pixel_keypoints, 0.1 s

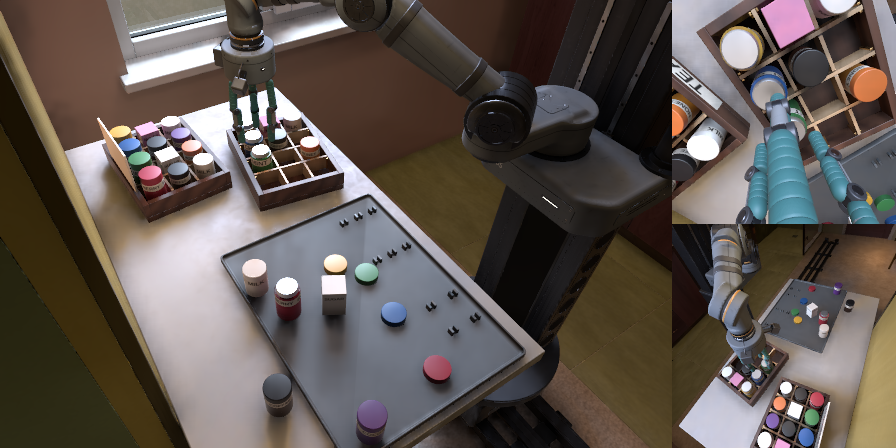R -173 -202 1112, -3 70 71, 79 -42 44, 57. Camera 779, 2 -70 -72

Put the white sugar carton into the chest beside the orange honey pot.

R423305465410390467445369469
